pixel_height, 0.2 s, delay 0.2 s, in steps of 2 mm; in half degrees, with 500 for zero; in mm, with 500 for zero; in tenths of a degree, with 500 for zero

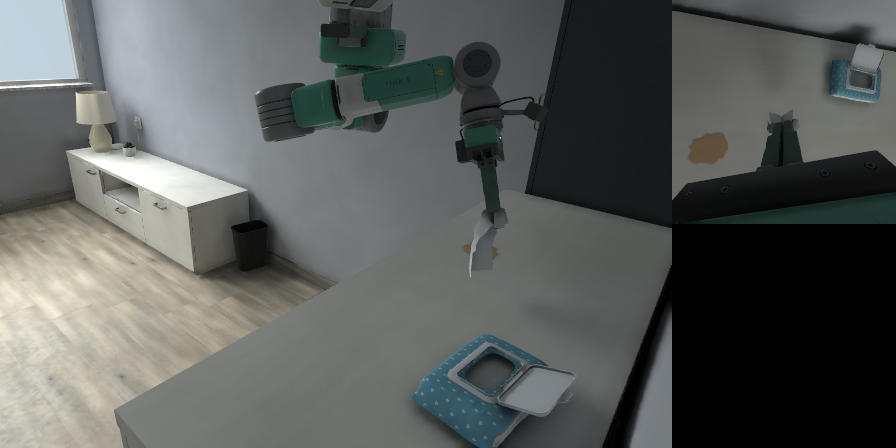R 266 248 687, 16 90 -40, -44 -30 -85, 2. Base. Camera 1260, 1 39 92, 100 -3 0

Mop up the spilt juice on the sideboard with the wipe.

R492204506500500500499 B465419612
